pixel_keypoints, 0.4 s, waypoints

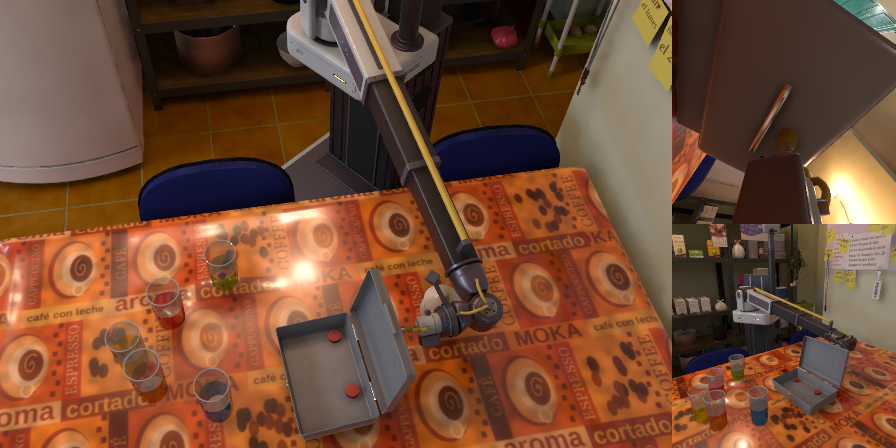R 112 216 1362, -97 19 -16, 18 8 -98, 0. Camera 1378, 2 -59 -81

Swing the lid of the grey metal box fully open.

R612639496552656515558667486
